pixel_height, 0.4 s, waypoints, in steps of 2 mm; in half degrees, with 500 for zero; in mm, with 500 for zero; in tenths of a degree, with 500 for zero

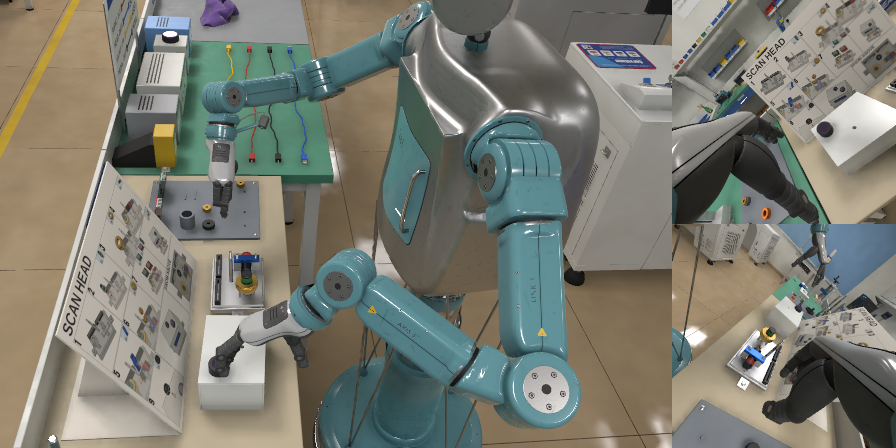R -161 848 1056, 0 100 0, -1 0 -100, 27, tips 15 17 125, 15 74 126, 7 43 75. L -41 788 603, -1 100 0, 99 1 12, 96, tips 15 12 123, 21 -106 124, 4 -107 125. Base. Camera 1775, 6 64 77, 100 -9 0

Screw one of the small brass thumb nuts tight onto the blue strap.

R205179458500522500492t500505500i500495500m499500500 L264362493t500500500m500500500 B500500500
